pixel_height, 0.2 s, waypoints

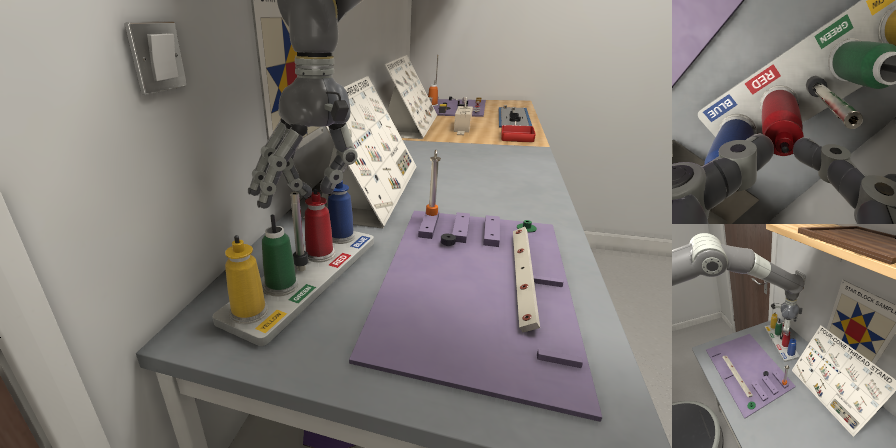R -45 246 662, -5 100 -2, -92 -6 -38, 16, tips 0 -21 175, 30 97 175, 0 18 178, -30 100 175. Base. Camera 404, -2 44 90, 100 4 0

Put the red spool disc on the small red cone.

R331171179500508500523t500488500i500516491m500513500r500515490
